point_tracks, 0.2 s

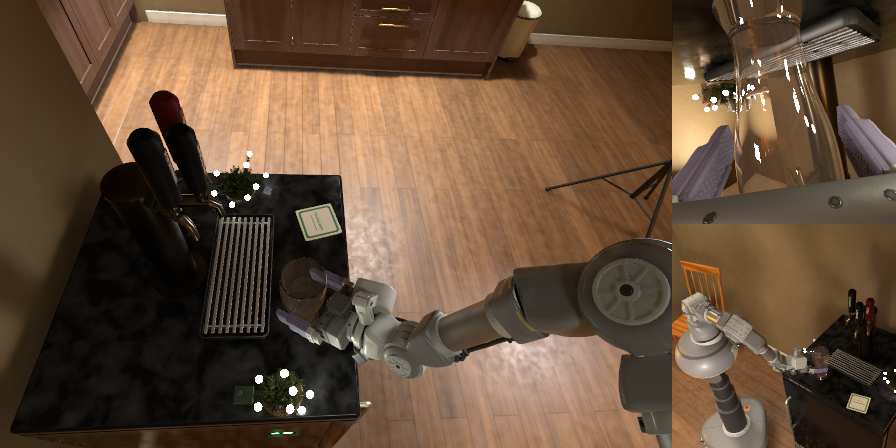R -65 133 708, -82 -29 50, -55 66 -52, 94. Camera 763, 8 -57 -82
0: (354.0, 320.9, 0.649)
1: (317.5, 272.0, 0.738)
2: (281.3, 317.9, 0.679)

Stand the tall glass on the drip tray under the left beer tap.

0: (353.8, 320.9, 0.649)
1: (313.6, 276.8, 0.731)
2: (285.7, 312.2, 0.686)
